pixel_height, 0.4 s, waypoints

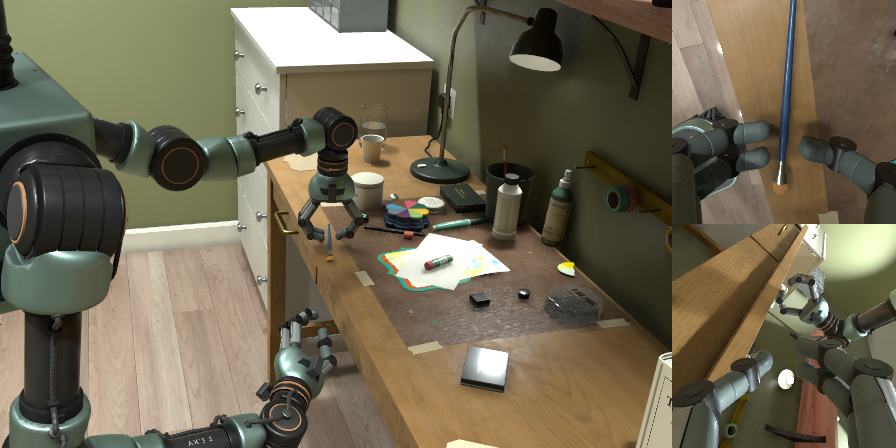R -8 729 1118, 20 -12 97, -68 -73 5, 19, tips 0 -18 146, 12 17 147, -12 17 147. L 14 724 1438, 0 100 0, 100 0 3, 21, tips 0 20 129, 12 -18 131, -12 -18 131. Camera 741, 2 43 90, 100 -4 0

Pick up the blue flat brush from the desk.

R314327012t500500499i500500500m500500500 L329246000500501500501t500500500i500500500m500500500
